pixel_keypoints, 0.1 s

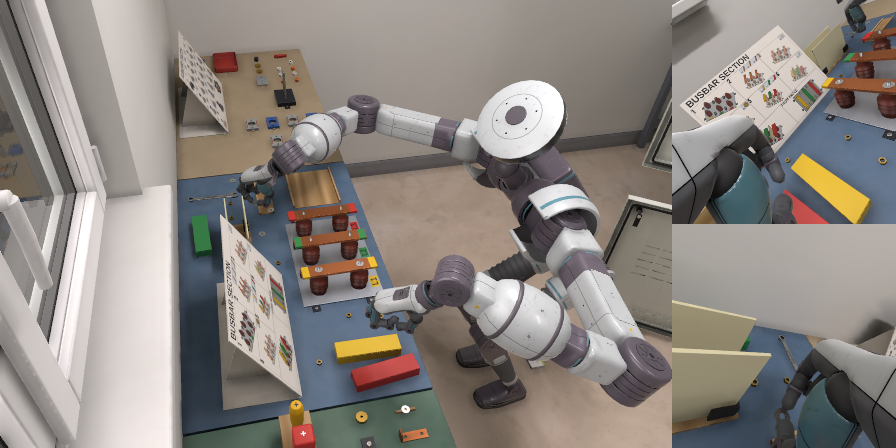R -266 -70 1891, -7 73 68, -87 -38 31, 5, tips 24 38 133, 27 73 136, 9 55 81. L 133 252 1375, -1 75 66, 98 16 -16, 6, tips 24 -39 133, 27 -78 135, 9 -54 93. Base. Camera 1262, 2 -75 -66

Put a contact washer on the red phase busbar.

R427415480430460481426458479t500504499i501496498m500500500 L558605500t500500500i500500500m500500500 B500500500
